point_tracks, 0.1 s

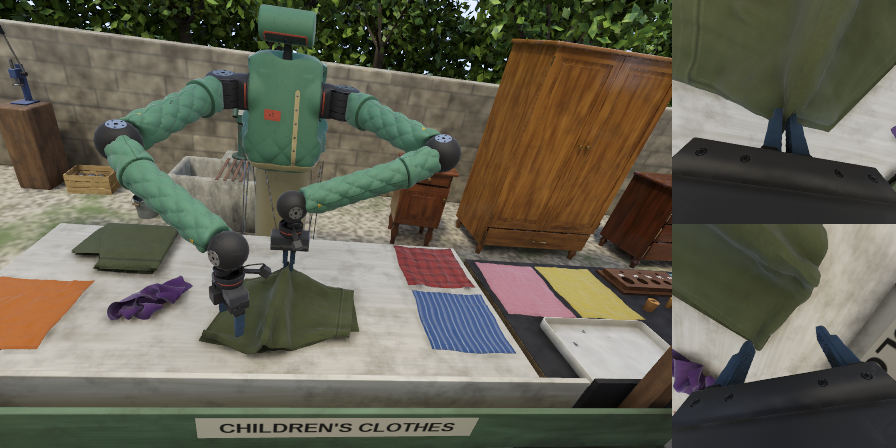R -264 238 858, -13 86 49, 61 46 -65, 86. L -147 131 1053, -12 86 49, -99 -6 -14, 7. Base. Camera 1565, 12 -87 -48
0: (228.8, 280.6, 0.800)
1: (221.7, 304.9, 0.893)
2: (239.1, 331.8, 0.824)
10: (289.6, 232.2, 0.995)
11: (282.9, 265.2, 1.051)
12: (291.7, 265.6, 1.055)
base: (0.000, 0.000, 0.000)

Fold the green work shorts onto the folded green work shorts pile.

0: (235.6, 280.2, 0.801)
1: (224.8, 305.4, 0.890)
2: (248.6, 330.3, 0.829)
10: (289.7, 232.1, 0.995)
11: (282.9, 265.0, 1.051)
12: (291.8, 265.4, 1.055)
